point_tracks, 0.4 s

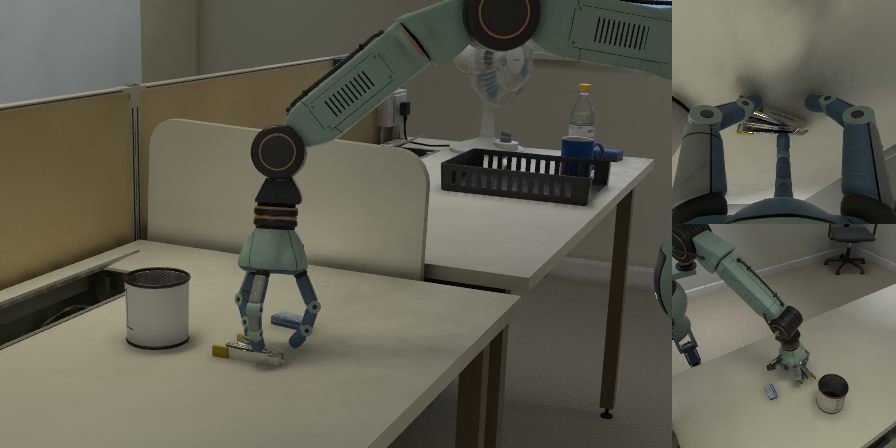R -91 154 1456, -6 100 4, 68 7 -73, 57, tips 0 -36 147, 30 18 146, -33 18 147. Camera 511, 2 -97 -23
0: (273.0, 248.2, 1.452)
1: (250.6, 332.0, 1.484)
2: (286.4, 340.0, 1.428)
3: (0.000, -0.036, 0.147)
4: (0.030, 0.018, 0.146)
5: (-0.033, 0.018, 0.147)

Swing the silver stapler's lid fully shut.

0: (269.1, 246.3, 1.452)
1: (247.6, 330.8, 1.482)
2: (285.8, 337.4, 1.432)
3: (0.000, -0.036, 0.146)
4: (0.031, 0.018, 0.146)
5: (-0.028, 0.019, 0.147)
